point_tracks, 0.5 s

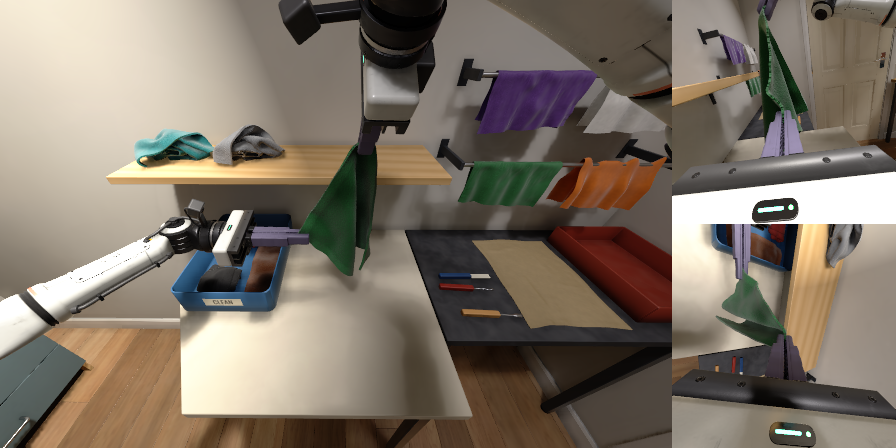R 49 -132 372, -2 23 97, 1 -97 23, 3. L -70 28 489, 100 1 7, 4 64 -76, 3. Base. Head 0 38. Camera 576, 0 -79 -61
0: (380.3, 82.6, 0.255)
1: (364.8, 149.4, 0.369)
2: (364.6, 137.2, 0.375)
10: (246.6, 235.4, 0.481)
11: (302.5, 239.6, 0.481)
12: (303.2, 232.4, 0.498)
base: (0.000, 0.000, 0.000)
head: (-0.002, 0.659)

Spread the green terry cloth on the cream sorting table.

0: (413.8, 107.0, 0.295)
1: (381.1, 165.8, 0.402)
2: (380.5, 156.2, 0.410)
10: (238.3, 213.9, 0.457)
11: (295.8, 229.9, 0.484)
12: (296.5, 222.7, 0.500)
